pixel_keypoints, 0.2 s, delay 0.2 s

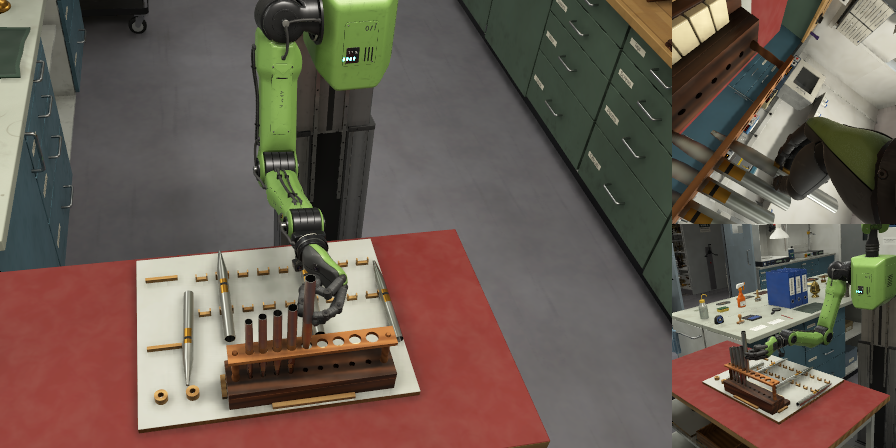R -47 162 1348, -40 61 -68, 92 29 -28, 13, tips 14 33 124, 24 60 125, 7 61 124, -10 36 63. Base. Camera 2167, 6 -73 -68

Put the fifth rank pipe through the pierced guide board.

R499584516468647516478653518t503525490i498488495m499490495r500501499 B500500500
